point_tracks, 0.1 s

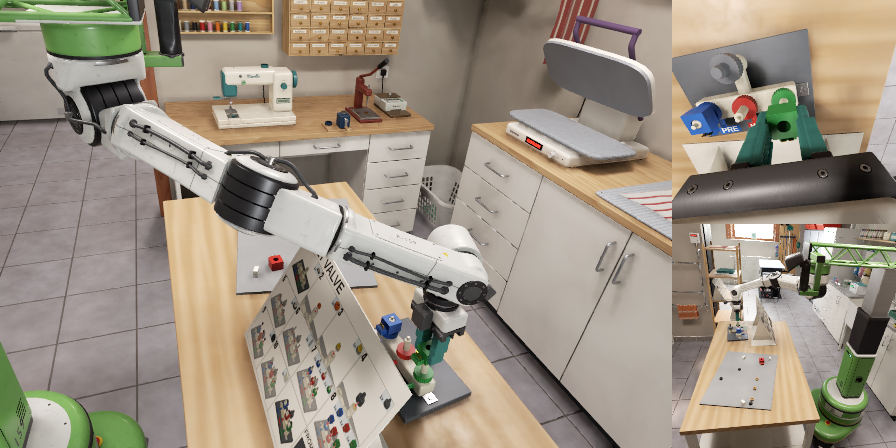R 175 236 866, -7 85 53, 44 50 -75, 31. Base. Camera 769, 7 -84 -53
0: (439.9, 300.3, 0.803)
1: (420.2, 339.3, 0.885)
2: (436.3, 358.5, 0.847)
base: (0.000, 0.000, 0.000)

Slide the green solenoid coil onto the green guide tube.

0: (438.8, 305.7, 0.809)
1: (424.0, 349.6, 0.880)
2: (430.2, 357.1, 0.865)
